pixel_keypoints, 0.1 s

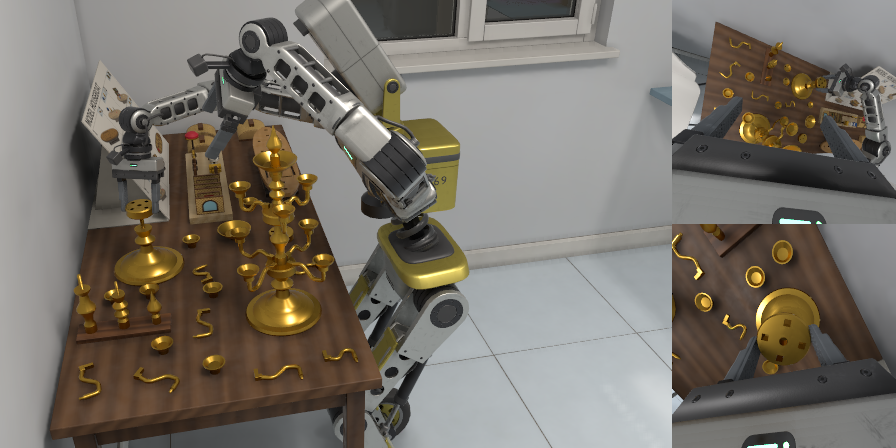R -473 -41 1677, -2 97 26, -99 -6 13, 67. L -222 -170 1236, -51 60 61, -16 -77 62, 110. Base. Camera 1743, -1 -87 -50

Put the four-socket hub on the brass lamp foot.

R302402500320477500290474499 L404283500 B500500500
